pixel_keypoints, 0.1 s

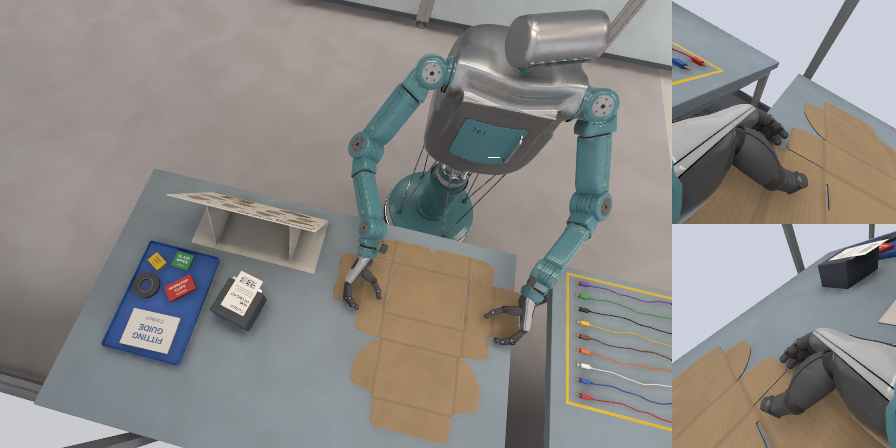R 95 236 1174, 40 91 12, -92 40 1, 60, tips 15 10 125, 21 84 125, 4 85 126. L 478 315 1153, -88 37 31, -33 -93 17, 60, tips 15 -9 125, 21 -84 125, 4 -84 126. Base. Camera 2056, 3 -39 -92

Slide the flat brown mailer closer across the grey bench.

R514562502541606503518621503t500500500i500499500m499500500 L695638502649633503661675502t500500500i500501500m499500499 B502500500
